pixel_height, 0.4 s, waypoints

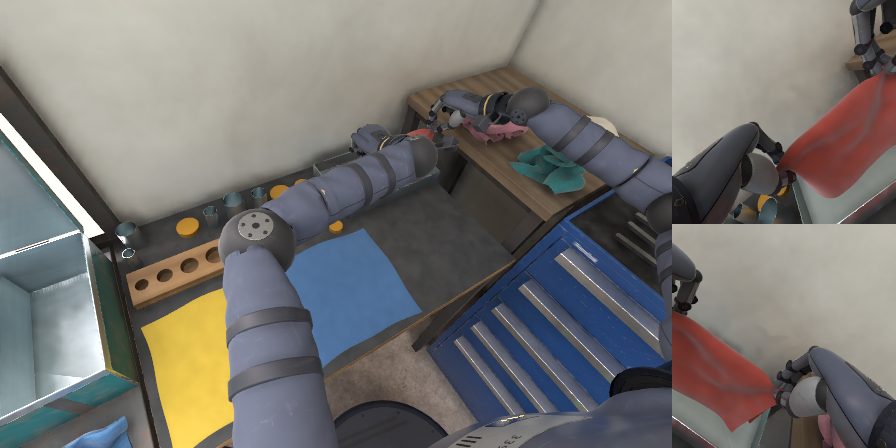R 286 476 681, -22 93 28, -57 -36 74, 0, tips 17 41 123, 24 55 125, 6 53 125, -10 43 56, -21 42 51. L 112 503 579, -14 94 32, 37 35 -86, 0, tips 15 -34 125, 23 -48 125, 7 -50 126, -10 -43 56, -22 -42 51. Base. Camera 665, 6 80 60, 100 -8 0

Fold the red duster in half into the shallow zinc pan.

R422115190507500504500t499504499i498497499m500498499r500500500l500500500 L355145163508500503500t501480493i498508497m498509495r500500500l500500500 B500500500
